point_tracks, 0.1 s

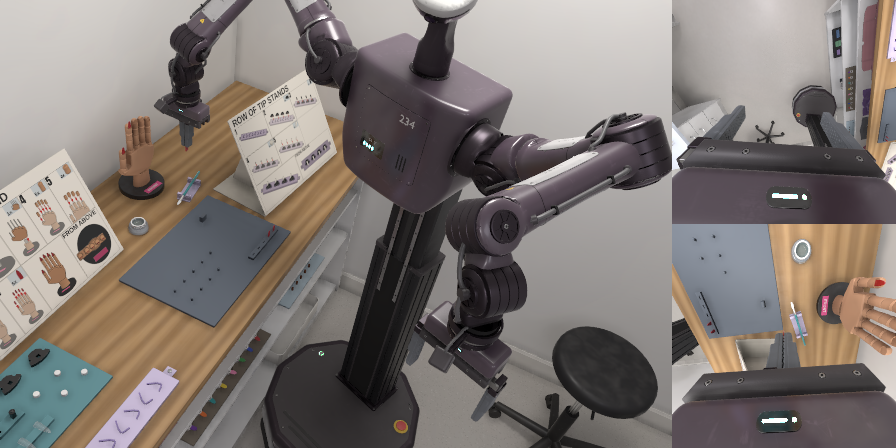R -391 -217 1628, -15 74 66, -88 -40 25, 1. L 158 230 898, -15 73 66, -71 -55 44, 110. Base. Camera 2064, 15 -73 -66
0: (185.4, 100.5, 1.549)
1: (189.0, 141.6, 1.625)
2: (182.5, 138.7, 1.631)
10: (469.2, 330.9, 0.818)
11: (410.1, 353.2, 0.926)
12: (481.0, 412.9, 0.869)
base: (0.000, 0.000, 0.000)

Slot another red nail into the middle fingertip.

0: (165.5, 84.0, 1.547)
1: (169.6, 125.9, 1.624)
2: (163.4, 123.0, 1.629)
10: (469.3, 330.7, 0.818)
11: (410.2, 352.9, 0.926)
12: (481.0, 412.7, 0.869)
